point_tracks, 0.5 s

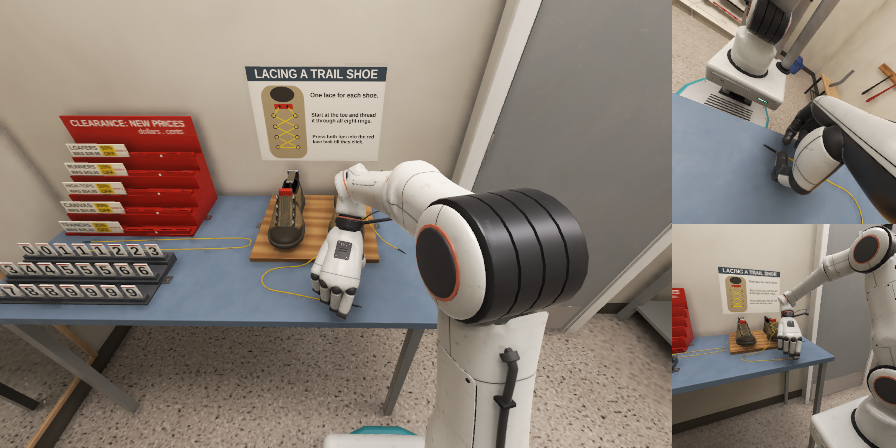R 26 198 670, -1 78 62, -27 60 -76, 4, tips 25 48 155, 25 85 157, 9 62 105, -14 57 94, -30 56 85. Base. Camera 587, 0 -78 -63
0: (347.6, 269.7, 0.596)
1: (346.7, 298.3, 0.679)
2: (344.5, 306.1, 0.661)
3: (0.025, 0.048, 0.155)
4: (0.025, 0.085, 0.157)
5: (0.009, 0.062, 0.105)
6: (-0.014, 0.057, 0.094)
7: (-0.030, 0.056, 0.085)
base: (0.000, 0.000, 0.000)

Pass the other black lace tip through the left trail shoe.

0: (351.2, 271.6, 0.604)
1: (349.8, 299.7, 0.687)
2: (347.7, 307.3, 0.670)
3: (0.025, 0.049, 0.155)
4: (0.025, 0.084, 0.157)
5: (0.009, 0.062, 0.106)
6: (-0.014, 0.057, 0.093)
7: (-0.029, 0.056, 0.085)
